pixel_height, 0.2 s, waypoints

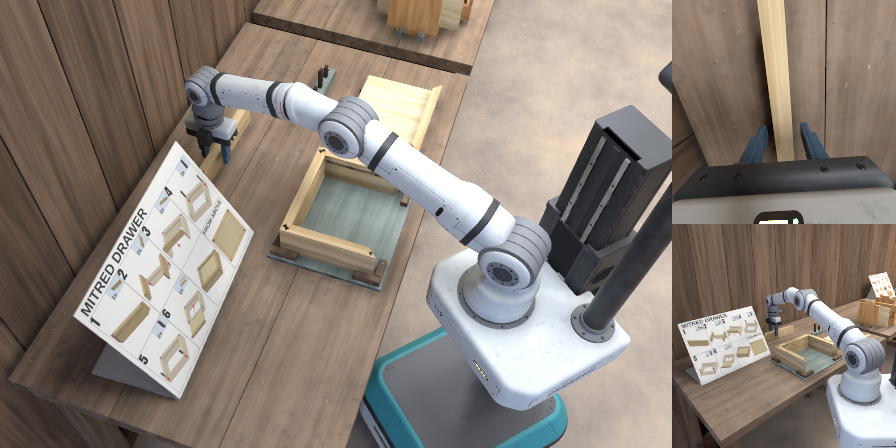R -257 1264 1117, 0 100 -1, 94 0 -34, 46. Base. Camera 1303, 2 81 59, 100 -3 0

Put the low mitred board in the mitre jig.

R215154040500500500460 B500500500
